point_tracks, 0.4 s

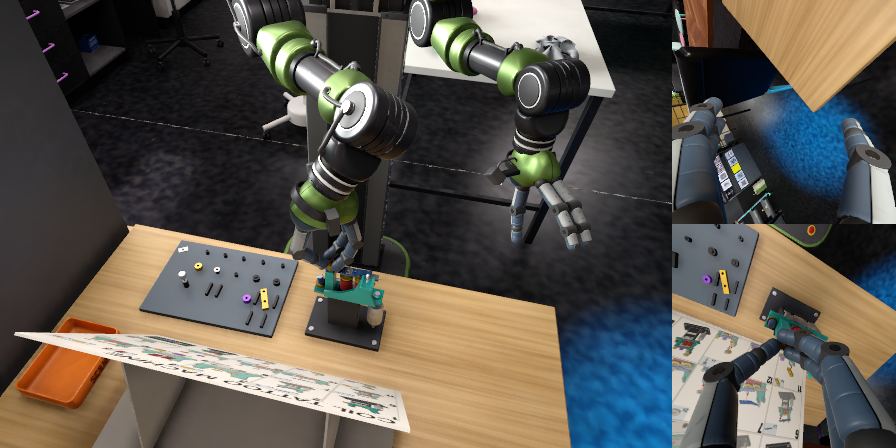R -9 53 660, 6 68 73, 95 -26 17, 0, tips 0 -12 143, 12 1 144, -12 6 146. L 339 21 713, 20 98 6, -21 -1 98, 126, tips 0 75 145, 12 -74 147, -12 -74 147. Base. Camera 1533, 1 -69 -72
0: (323.0, 200.5, 0.573)
1: (322.7, 260.0, 0.658)
2: (335.4, 256.3, 0.661)
3: (0.000, -0.012, 0.143)
4: (0.012, 0.001, 0.144)
5: (-0.012, 0.006, 0.146)
10: (530.8, 162.8, 0.706)
11: (515.9, 234.0, 0.784)
12: (577.5, 237.9, 0.642)
13: (0.000, 0.075, 0.145)
14: (0.012, -0.074, 0.147)
15: (-0.012, -0.074, 0.147)
base: (0.000, 0.000, 0.000)

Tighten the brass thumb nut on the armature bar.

0: (323.1, 198.6, 0.573)
1: (319.9, 257.4, 0.660)
2: (336.1, 257.1, 0.659)
3: (0.000, -0.015, 0.143)
4: (0.012, 0.004, 0.145)
5: (-0.012, 0.009, 0.146)
10: (530.9, 163.1, 0.706)
11: (516.0, 234.3, 0.784)
12: (577.6, 238.2, 0.642)
